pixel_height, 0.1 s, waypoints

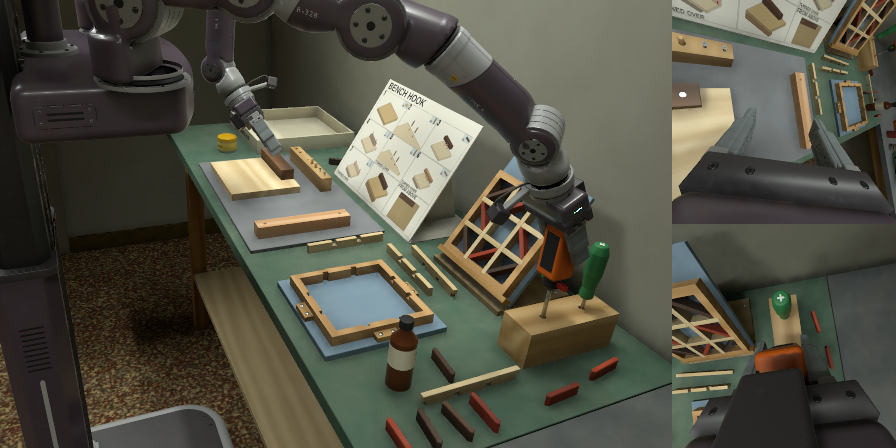R 394 436 821, 46 87 19, 42 -2 -91, 47. L -116 484 1329, 62 71 -32, 5 -45 -89, 75. Base. Camera 637, 3 45 89, 100 -6 0

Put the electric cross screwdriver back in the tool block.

R565256182501500500490 L274147152501500500500 B500499500
